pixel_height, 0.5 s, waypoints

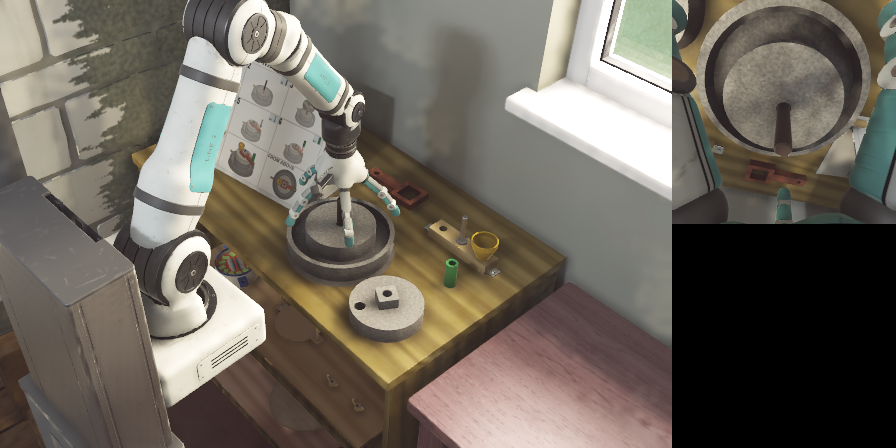R 6 1092 1303, 0 100 0, -14 0 99, 158, tips 0 -112 131, 106 -34 133, 66 91 132, -65 90 133, -107 -35 132. Base. Camera 1199, 0 66 76, 100 0 0

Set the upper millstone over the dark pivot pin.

R351204160500499500500t500521515i480507514m488484513r512482514l519506514
